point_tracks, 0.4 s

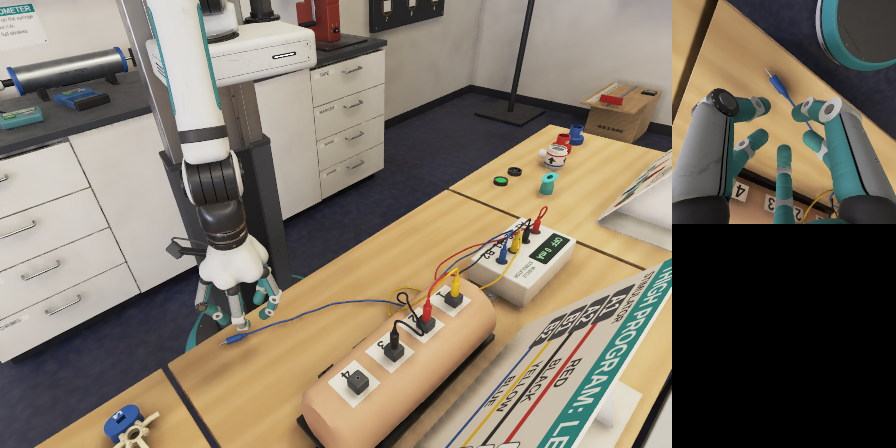R -153 145 684, 5 82 56, 91 -27 31, 49, tips 0 -36 146, 26 -8 146, 18 25 146, -18 25 147, -25 -8 147. Base. Camera 581, -6 -81 -58
0: (231.2, 253.2, 0.616)
1: (224.6, 315.5, 0.673)
2: (264.5, 301.9, 0.695)
3: (0.000, -0.036, 0.146)
4: (0.026, -0.008, 0.146)
5: (0.018, 0.025, 0.146)
6: (-0.018, 0.025, 0.147)
7: (-0.025, -0.008, 0.147)
base: (0.000, 0.000, 0.000)

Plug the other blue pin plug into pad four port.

0: (231.3, 261.5, 0.627)
1: (224.6, 321.8, 0.684)
2: (263.8, 307.9, 0.707)
4: (0.026, -0.008, 0.147)
6: (-0.018, 0.024, 0.147)
7: (-0.025, -0.009, 0.148)
